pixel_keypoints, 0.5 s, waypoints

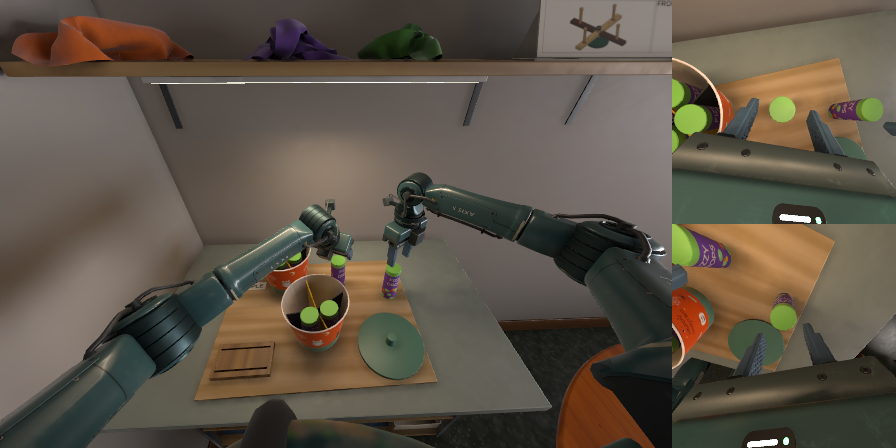R 173 91 629, -1 81 59, 80 -35 49, 52. L 3 80 659, 20 39 90, 92 23 -31, 68. Base. Camera 628, 0 -80 -59

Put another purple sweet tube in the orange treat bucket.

R570497507552558506570542506 L490520501514546501486534501 B500500500
